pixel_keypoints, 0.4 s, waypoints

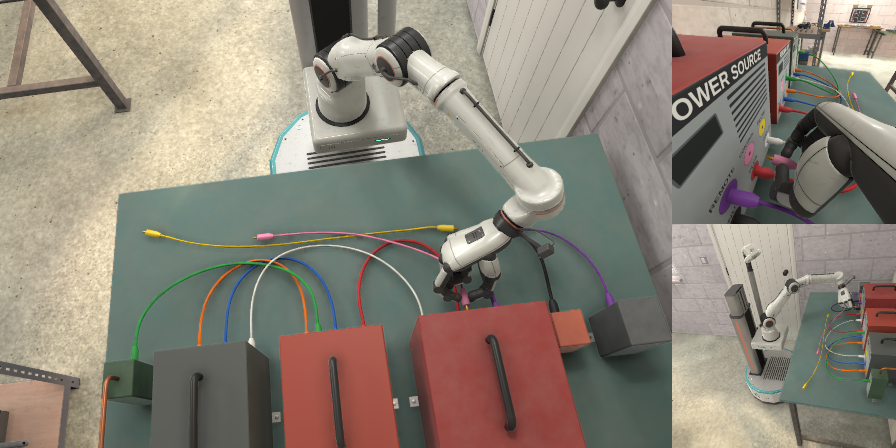R 284 169 1126, 7 82 57, -100 5 5, 2, tips 25 49 154, 26 81 156, 9 64 88, -14 61 79, -31 59 72. Base. Camera 2021, -7 -40 -92

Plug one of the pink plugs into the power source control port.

R633568490631629491624630490t501507498i501494497m500500501r499499500l501499500 B500500500
